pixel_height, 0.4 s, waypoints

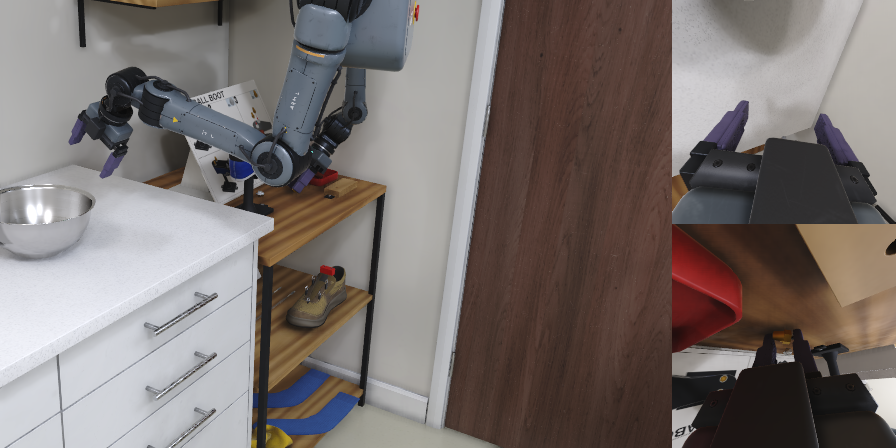R -68 766 2188, -54 77 -34, 54 0 -84, 26. L -499 544 1667, -48 83 30, -73 -56 39, 94. Base. Camera 787, 3 37 93, 100 -7 0

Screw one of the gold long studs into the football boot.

R300179046495545498474 L090154243 B500500500
